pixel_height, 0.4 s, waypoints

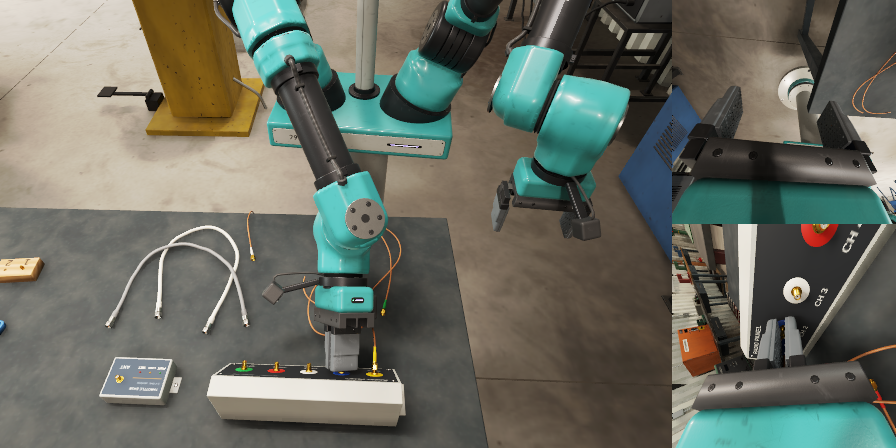R 1 567 257, -3 58 -81, -40 74 54, 7. L 299 484 444, 0 100 0, -99 0 14, 94. Camera 633, -1 74 67, 100 1 0

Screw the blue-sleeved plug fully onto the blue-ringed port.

R341359065502462553515
